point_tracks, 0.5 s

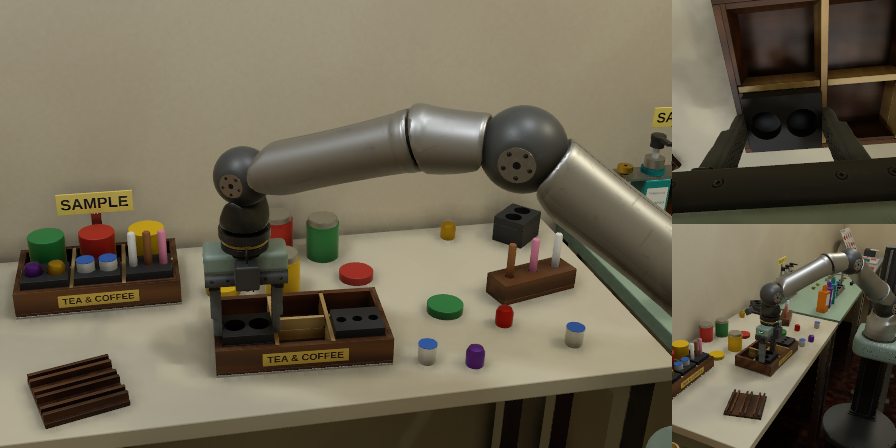R -124 139 1294, -2 90 44, 99 -5 15, 69. Camera 1573, 2 -90 -44
0: (243.9, 246.1, 1.241)
1: (213.8, 324.7, 1.287)
2: (277.8, 320.5, 1.300)

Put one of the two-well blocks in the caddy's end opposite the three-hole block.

0: (243.9, 248.1, 1.242)
1: (216.9, 326.3, 1.289)
2: (274.7, 322.5, 1.301)
